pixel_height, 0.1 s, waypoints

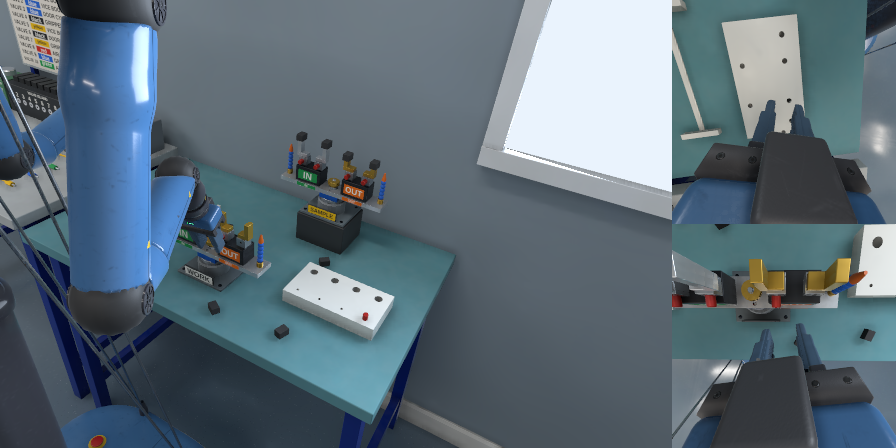R -224 626 839, 15 93 34, 95 -4 -30, 34. L -564 675 1116, 24 94 -24, -70 0 -71, 25. Base. Camera 779, 5 55 84, 100 -10 0

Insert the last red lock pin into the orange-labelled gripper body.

R228245154468491494500 L110189103 B500500500
